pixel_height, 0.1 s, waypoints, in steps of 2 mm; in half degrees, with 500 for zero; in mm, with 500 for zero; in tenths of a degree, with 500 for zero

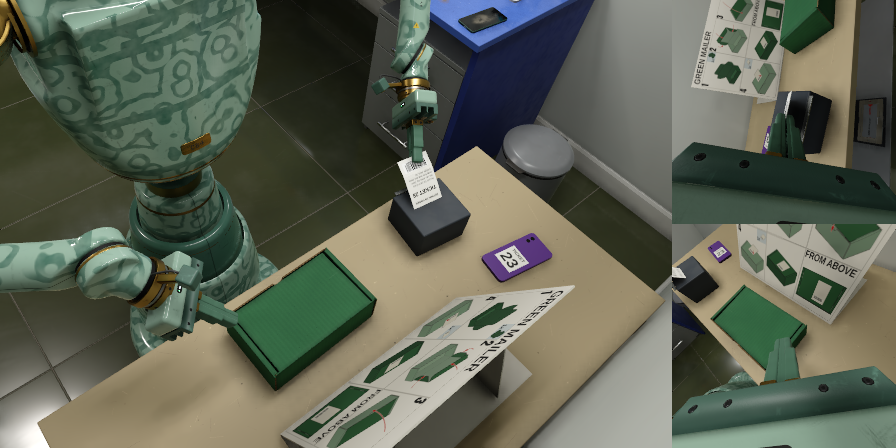R -101 785 386, 70 71 1, 1 0 -100, 0. L 225 825 772, 6 46 -89, -26 86 43, 0. Base. Camera 1761, 6 81 59, 100 -8 0

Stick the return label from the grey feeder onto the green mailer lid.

R227318488 L401161478500499500499 B500500500
